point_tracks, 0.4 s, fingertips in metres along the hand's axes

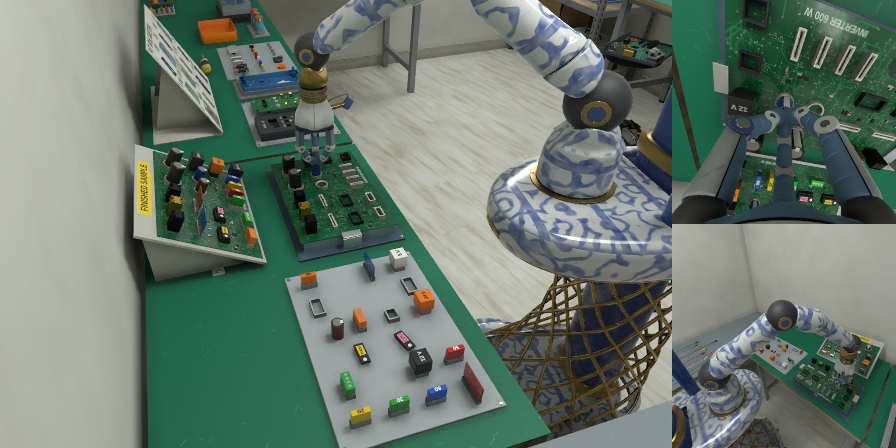R -47 -155 1205, 1 79 62, 5 62 -79, 0, tips 0 -6 147, 6 4 147, -6 4 147. Base. Camera 697, -2 -79 -62
0: (313.1, 109.4, 1.130)
1: (314.7, 154.6, 1.212)
2: (314.8, 159.0, 1.197)
3 thumb: (0.000, -0.006, 0.147)
4 index: (0.006, 0.004, 0.147)
5 middle: (-0.006, 0.004, 0.147)
base: (0.000, 0.000, 0.000)

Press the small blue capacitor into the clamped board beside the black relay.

0: (312.6, 101.5, 1.111)
1: (314.6, 147.7, 1.194)
2: (314.6, 152.6, 1.176)
3 thumb: (0.000, -0.015, 0.146)
4 index: (0.012, 0.007, 0.146)
5 middle: (-0.012, 0.007, 0.146)
